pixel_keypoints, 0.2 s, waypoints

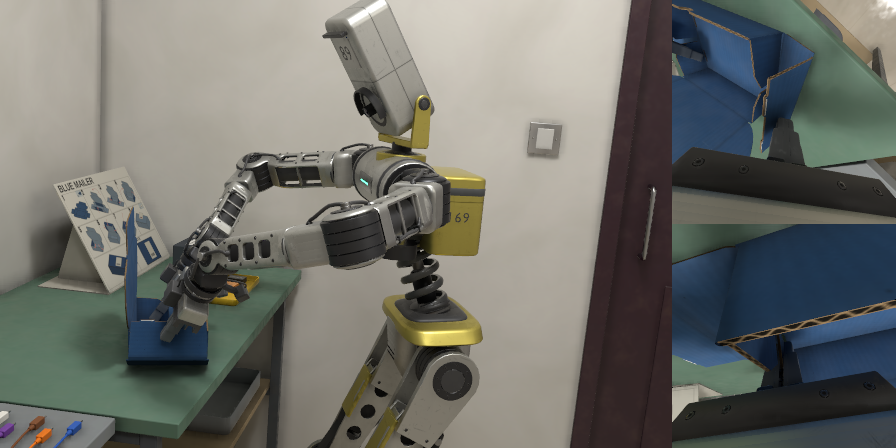R -399 203 1699, -61 79 5, 17 20 -96, 2. L -308 201 1405, -53 70 48, 12 62 -78, 0. Base. Camera 1376, 7 -98 -19

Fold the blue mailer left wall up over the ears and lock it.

R352575501319636499320640503 L362579512333648513334633515
